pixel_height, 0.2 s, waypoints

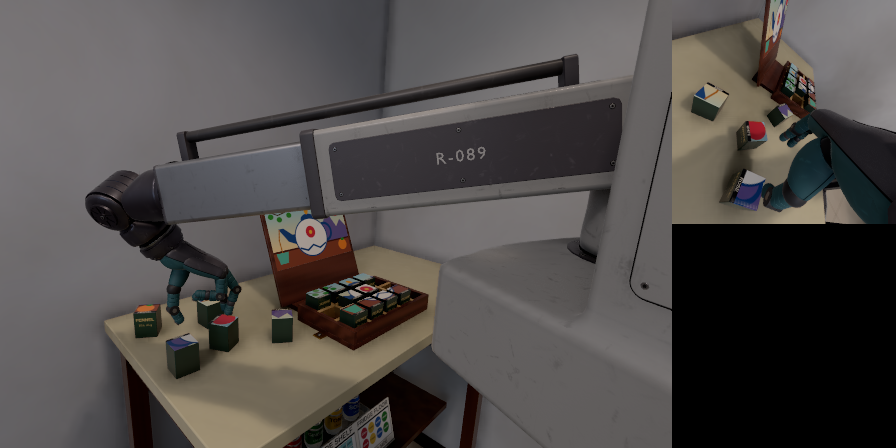R -219 296 590, 1 100 -3, 83 1 56, 65, tips 15 7 122, 24 87 123, 6 87 123, -9 31 79, -18 33 70. Base. Camera 390, 1 22 98, 100 -4 0

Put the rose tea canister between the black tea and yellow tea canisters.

R187314090502486500501t500500500i500500500m500500500r500500500l500500501 B500500500
